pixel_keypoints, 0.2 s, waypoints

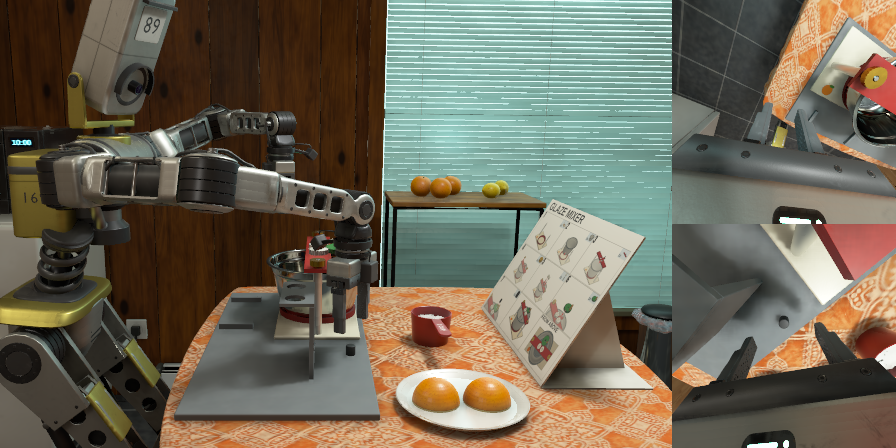R 29 176 1151, -1 98 18, 48 -15 86, 81. L -139 -41 1569, -1 98 19, 27 18 -94, 32. Base. Camera 1227, 1 -98 -19

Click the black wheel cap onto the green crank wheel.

R515552502501658502526634502 L444403500 B500500500
